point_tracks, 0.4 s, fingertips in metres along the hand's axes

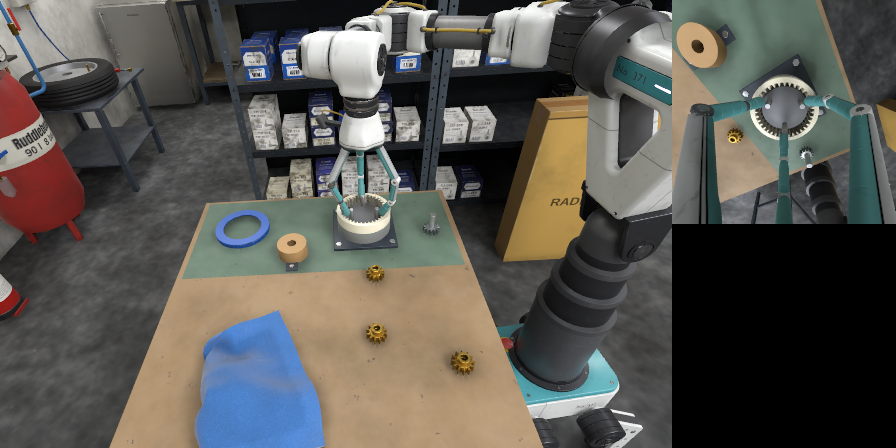R 56 -41 794, 6 76 65, 86 -37 36, 69, tips 0 -39 199, 36 21 200, -36 21 200. Base. Camera 1374, -6 -76 -65
0: (361.0, 152.3, 0.716)
1: (343.8, 211.0, 0.778)
2: (379.4, 195.9, 0.810)
3 thumb: (0.000, -0.039, 0.199)
4 index: (0.036, 0.021, 0.200)
5 middle: (-0.036, 0.021, 0.200)
base: (0.000, 0.000, 0.000)

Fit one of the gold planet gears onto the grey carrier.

0: (364.4, 149.4, 0.680)
1: (342.4, 212.7, 0.737)
2: (383.9, 195.3, 0.776)
3 thumb: (0.000, -0.046, 0.199)
4 index: (0.041, 0.024, 0.200)
5 middle: (-0.040, 0.024, 0.200)
